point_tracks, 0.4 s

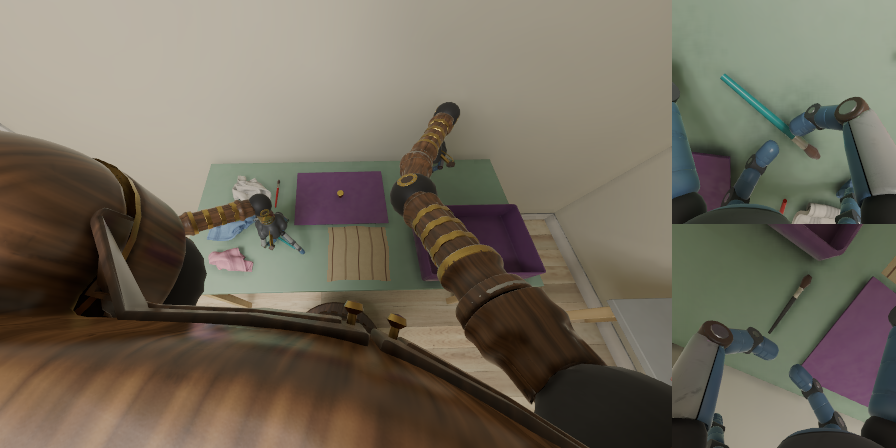R 375 -241 1012, 0 45 89, -97 -21 11, 26, tips 0 -23 163, 146 0 157, 0 23 163, -146 0 157. L -271 59 1047, 0 45 89, -55 74 -38, 26, tips 0 22 163, 146 0 157, 0 -23 163, -144 0 159. Base. Head 17 63. Camera 1785, 0 -45 -89
0: (427.9, 150.0, 0.905)
1: (423.2, 170.6, 1.010)
2: (412.9, 168.8, 1.015)
3: (0.000, -0.023, 0.163)
4: (0.146, 0.000, 0.157)
5: (0.000, 0.023, 0.163)
6: (-0.146, 0.000, 0.157)
10: (270.5, 224.3, 0.939)
11: (273.8, 239.4, 1.038)
12: (280.2, 232.0, 1.055)
13: (0.000, 0.022, 0.163)
14: (0.146, 0.000, 0.157)
15: (0.000, -0.023, 0.163)
16: (-0.144, 0.000, 0.159)
base: (0.000, 0.000, 0.000)
head: (0.298, 1.100)

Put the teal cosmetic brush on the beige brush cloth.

0: (427.9, 149.9, 0.905)
1: (423.3, 170.6, 1.010)
2: (412.9, 168.8, 1.015)
5: (0.000, 0.023, 0.162)
10: (271.5, 225.6, 0.953)
11: (274.7, 240.4, 1.052)
12: (281.0, 233.0, 1.069)
13: (0.000, 0.023, 0.163)
15: (0.000, -0.023, 0.164)
16: (-0.146, 0.000, 0.158)
